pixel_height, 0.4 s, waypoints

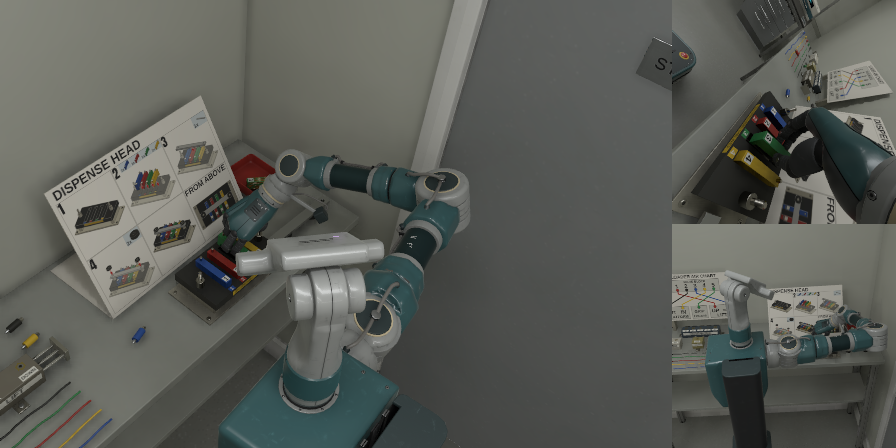R -64 1238 1079, -31 93 18, -59 -4 -81, 10, tips 15 34 124, 24 59 125, 7 59 125, -10 43 56, -22 41 51. Base. Camera 1331, 9 73 68, 99 -12 0

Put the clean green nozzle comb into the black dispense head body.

R235245089500501502490t502526490i498487495m499487494r500500500l500500500 B500500500
